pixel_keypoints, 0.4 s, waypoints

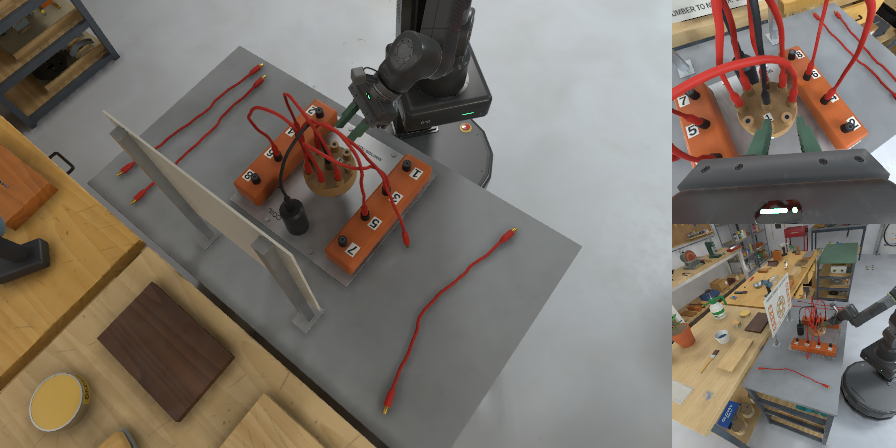R 22 -207 1003, -58 52 63, -43 -85 32, 35. Base. Camera 981, -10 -42 -90

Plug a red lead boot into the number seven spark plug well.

R575317480553389499533360480 B500500500
